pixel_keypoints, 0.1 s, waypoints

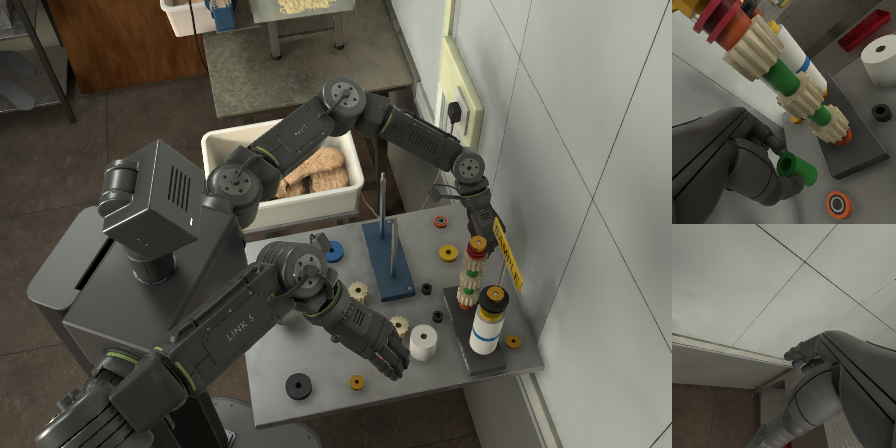R 46 174 1047, 4 59 81, 94 26 -23, 81, tips 13 -10 103, 18 89 104, 3 90 105, -11 90 102, -24 88 86. L 312 59 1614, 9 62 78, -40 -70 60, 9, tips 12 -25 104, 13 -54 105, 6 -37 55, -8 -33 49, -18 -34 44. Base. Camera 1476, -4 -59 -81

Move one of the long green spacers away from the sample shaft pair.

R531620500498667500566699500 L620471485616520485621530488t501487496i502513496m500500499r500500500l500500500 B500500500
